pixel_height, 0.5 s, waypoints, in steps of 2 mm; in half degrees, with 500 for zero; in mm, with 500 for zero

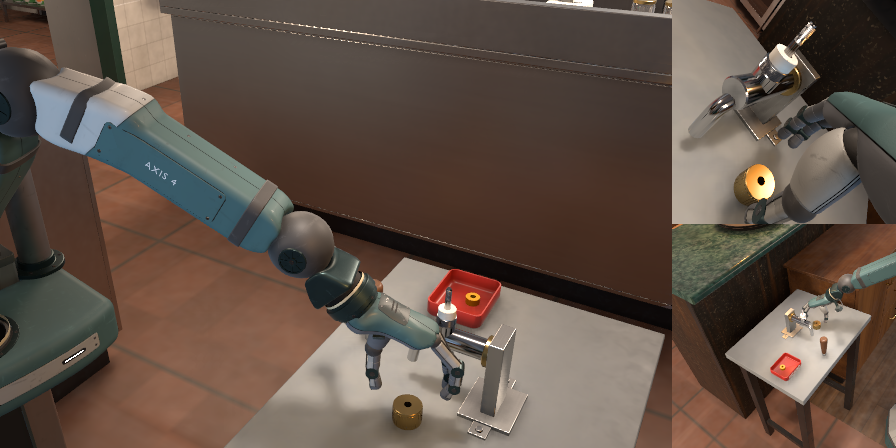R 91 589 641, 10 100 -2, 97 -10 -22, 74, tips 15 2 124, 23 91 126, 6 91 125. Camera 1490, 0 49 87, 100 1 0

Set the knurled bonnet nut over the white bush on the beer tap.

R409392443502500511499t500500500i500500500m500500500
